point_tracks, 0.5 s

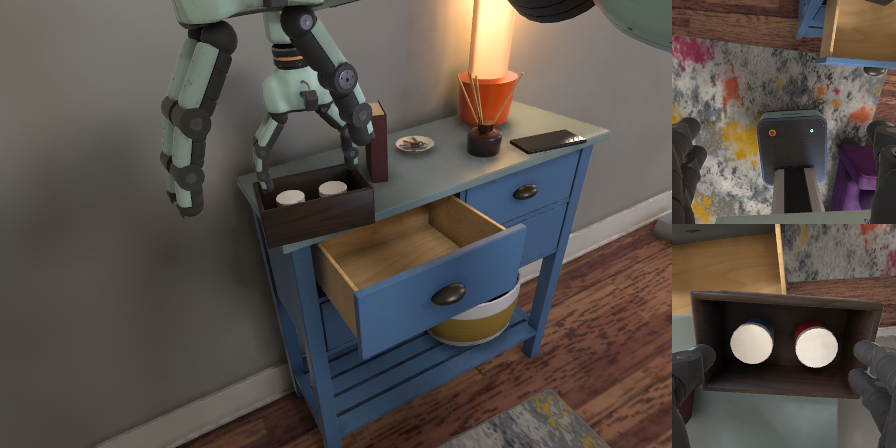R -48 -98 735, 9 82 57, -95 23 -19, 133, tips 0 -78 177, 15 77 178, -15 77 178. L -51 -64 381, 9 83 55, 83 -37 42, 152, tips 0 92 177, 15 -91 178, -15 -91 178. Camera 1256, -9 -83 -55
0: (298.0, 99.9, 0.667)
1: (348.7, 158.4, 0.749)
2: (264.5, 176.4, 0.721)
3: (0.000, -0.078, 0.177)
4: (0.015, 0.077, 0.178)
5: (-0.015, 0.077, 0.178)
10: (252.3, 5.7, 0.315)
11: (355.0, 127.0, 0.417)
12: (186.0, 183.9, 0.345)
13: (0.000, 0.092, 0.177)
14: (0.015, -0.091, 0.178)
15: (-0.015, -0.091, 0.178)

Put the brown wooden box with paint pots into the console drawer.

0: (300.8, 121.0, 0.686)
1: (349.9, 175.8, 0.768)
2: (268.0, 193.9, 0.740)
3: (0.000, -0.079, 0.177)
4: (0.015, 0.077, 0.179)
5: (-0.015, 0.077, 0.179)
10: (252.3, 5.8, 0.315)
11: (355.0, 127.1, 0.417)
12: (185.9, 184.0, 0.345)
